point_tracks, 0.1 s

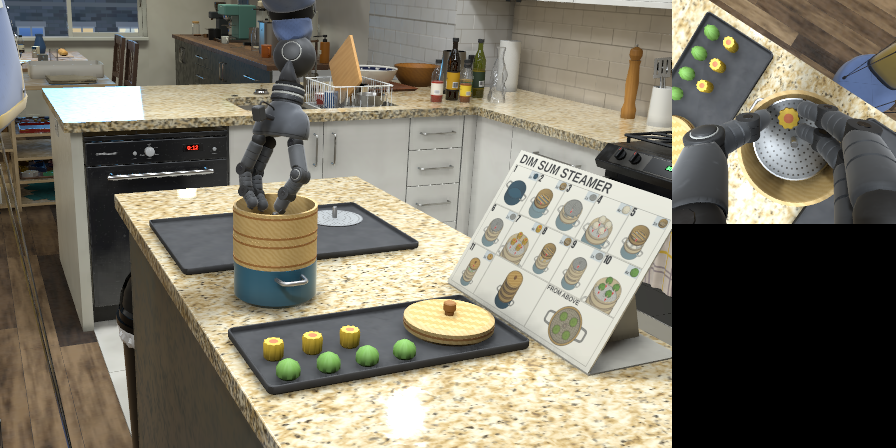R -120 -43 1454, -17 98 -4, -81 -12 58, 31, tips 0 -28 177, 15 25 178, -15 26 178. Base. Camera 583, 3 -96 -29
0: (280.0, 133.2, 1.459)
1: (279.3, 200.2, 1.440)
2: (257.7, 197.3, 1.469)
3: (0.000, -0.028, 0.177)
4: (0.015, 0.025, 0.178)
5: (-0.015, 0.026, 0.178)
base: (0.000, 0.000, 0.000)

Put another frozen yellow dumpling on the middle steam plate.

0: (277.7, 122.5, 1.415)
1: (278.7, 191.9, 1.399)
2: (258.5, 189.6, 1.432)
